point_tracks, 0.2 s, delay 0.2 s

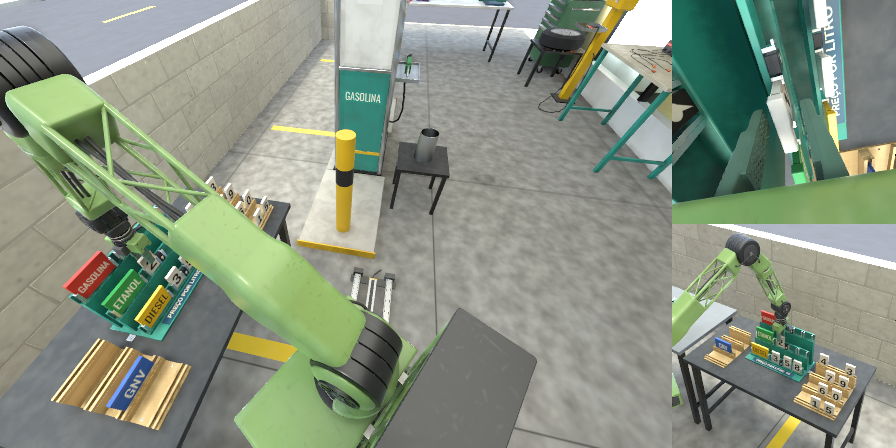R -674 131 957, 0 66 75, 98 16 -14, 34. Base. Camera 966, 0 -66 -75
0: (126.4, 238.9, 0.867)
1: (139.4, 258.3, 0.961)
2: (152.7, 261.0, 0.953)
base: (0.000, 0.000, 0.000)

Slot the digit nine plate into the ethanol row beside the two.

0: (123.9, 236.1, 0.857)
1: (137.3, 256.1, 0.950)
2: (150.7, 258.8, 0.943)
